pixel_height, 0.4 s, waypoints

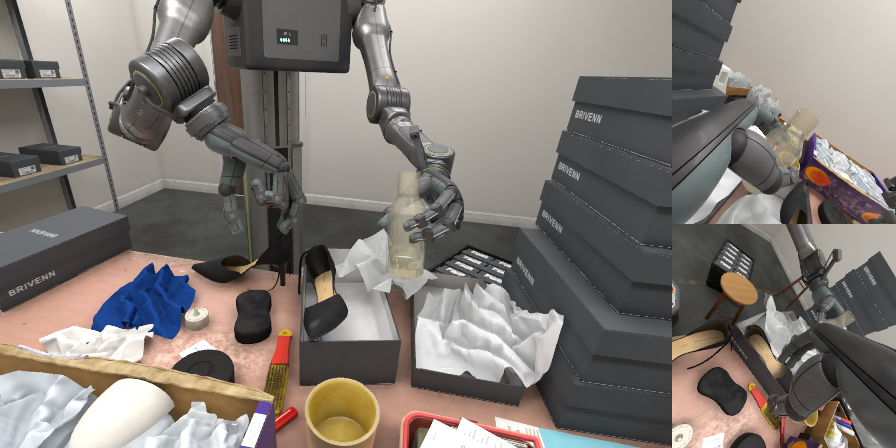R -114 236 514, 4 98 -20, 94 3 35, 56, tips 18 19 148, 28 92 149, 8 93 149, -12 48 78, -25 47 71. L 111 220 497, -74 36 -56, -55 16 82, 44, tips 18 -26 148, 28 -85 149, 7 -91 149, -12 -51 66, -26 -50 60. Camera 449, 2 41 91, 100 -4 0

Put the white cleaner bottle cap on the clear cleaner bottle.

R191278098521457509501t500500500r500500500l500500499 L399224228488500489485t504460486i498521494m500521494r500500500l501500500
